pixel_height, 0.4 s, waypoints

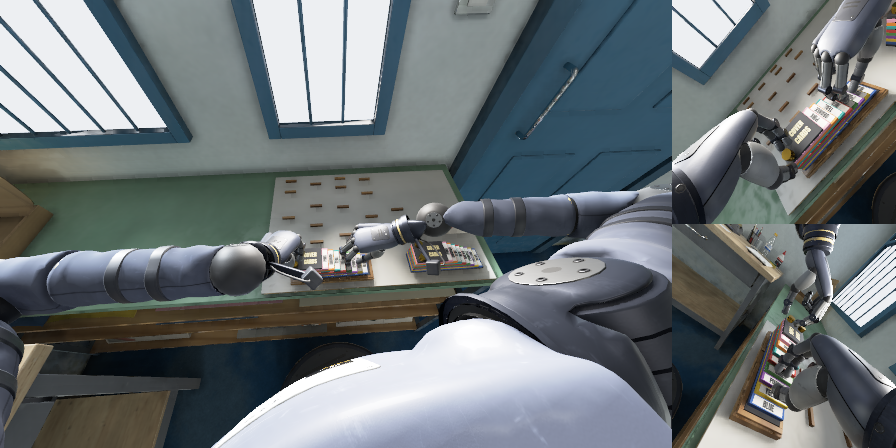R 47 534 260, -34 94 -1, -94 -34 -6, 15, tips 15 32 124, 24 62 125, 6 62 125, -10 40 66, -21 39 59. L -100 491 230, 0 100 0, -22 0 -98, 24, tips 15 -27 124, 23 -67 125, 7 -66 125, -10 -40 66, -21 -39 60. Base. Head -23 55. Camera 597, 0 82 58, 100 0 0

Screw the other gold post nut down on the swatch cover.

R353260058499500499504t500500501i500500501m501507504r500500500l500500500 L293262105500456500501t500500500i500499500m500500500l500500500 B500500500
